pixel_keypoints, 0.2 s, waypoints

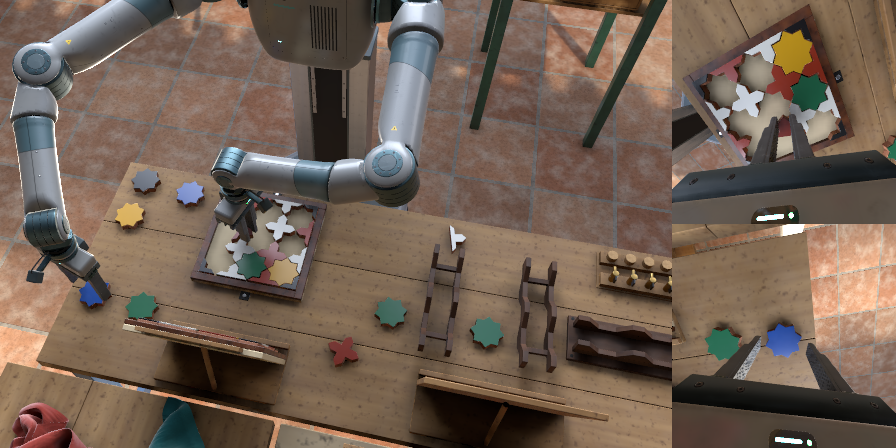R -578 144 1540, 1 53 85, -86 -42 27, 85. L -211 19 1589, 2 52 85, -50 74 -44, 21. Base. Camera 1429, -1 -53 -85

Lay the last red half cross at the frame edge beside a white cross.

L379475500386524501390508499 B500500500
